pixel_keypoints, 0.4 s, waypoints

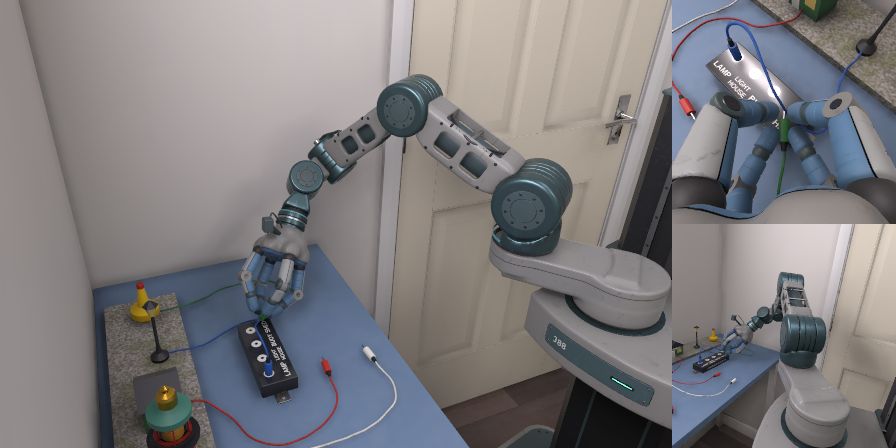R -136 156 1022, -28 93 -25, -48 10 87, 20, tips 0 -20 157, 19 0 156, 0 19 156, -19 0 156. Camera 699, 1 -87 -48

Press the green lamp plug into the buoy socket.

R447536502432624505425623500t500500500i500500500m500498500r502500500
